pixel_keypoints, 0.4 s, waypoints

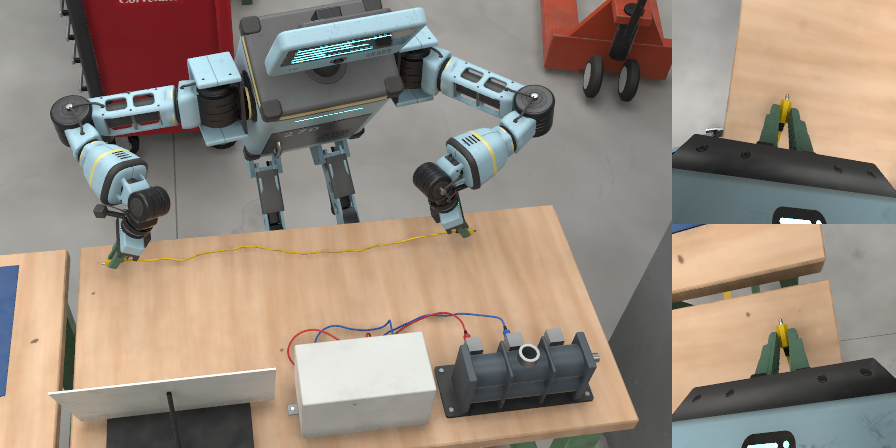R -521 84 2029, -52 62 59, -20 -76 62, 14. L 316 13 2126, 46 53 72, 8 78 -63, 14. Base. Camera 1677, 3 -64 -77

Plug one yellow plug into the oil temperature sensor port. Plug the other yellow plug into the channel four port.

R343499478327564474323556469 L628462476643520471645511467 B500500500
